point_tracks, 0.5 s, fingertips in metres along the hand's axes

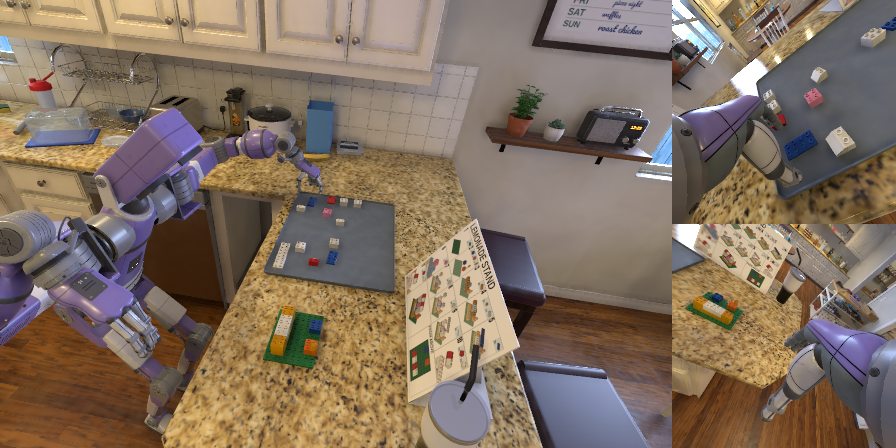R -377 190 608, -8 81 58, 96 22 -18, 96, tips 15 -12 123, 21 106 124, 4 106 125, -13 107 122. L -111 -140 1429, -7 81 58, -99 -14 7, 49, tips 15 -3 124, 15 -90 124, 6 -44 75, -10 -40 66. Base. Camera 782, 8 -81 -58
0: (102.2, 281.5, 0.539)
1: (96.7, 320.4, 0.619)
2: (151.8, 338.4, 0.598)
3 thumb: (0.015, -0.012, 0.123)
4 index: (0.021, 0.106, 0.124)
5 middle: (0.004, 0.106, 0.125)
6 ring: (-0.013, 0.107, 0.122)
10: (309.4, 163.6, 1.359)
11: (300.6, 188.6, 1.431)
12: (316.7, 190.7, 1.426)
13 thumb: (0.015, -0.003, 0.124)
14 index: (0.015, -0.090, 0.124)
15 middle: (0.006, -0.044, 0.075)
16 ring: (-0.010, -0.040, 0.066)
base: (0.000, 0.000, 0.000)

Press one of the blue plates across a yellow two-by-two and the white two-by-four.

0: (102.3, 281.7, 0.538)
1: (96.8, 320.6, 0.619)
2: (151.8, 338.6, 0.598)
10: (309.0, 164.0, 1.361)
11: (302.9, 189.3, 1.432)
12: (313.6, 190.8, 1.429)
13 thumb: (0.016, -0.018, 0.106)
14 index: (0.016, -0.075, 0.108)
16 ring: (-0.010, -0.040, 0.065)
